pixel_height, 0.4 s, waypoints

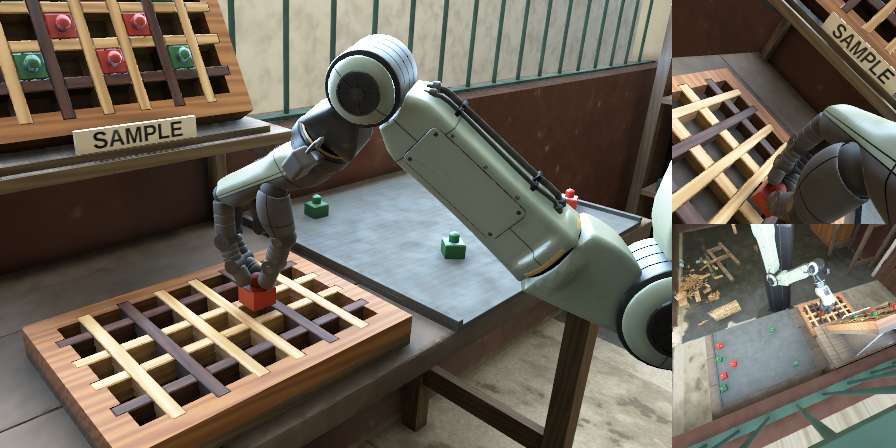R -83 306 609, -1 100 4, -84 -3 54, 6, tips 19 42 148, 31 66 149, 9 69 149, -14 51 68. Base. Camera 393, 1 37 93, 100 -3 0

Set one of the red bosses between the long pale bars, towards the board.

R255285069501500500494t501506499i499497499m500497499r500500501 B500500500
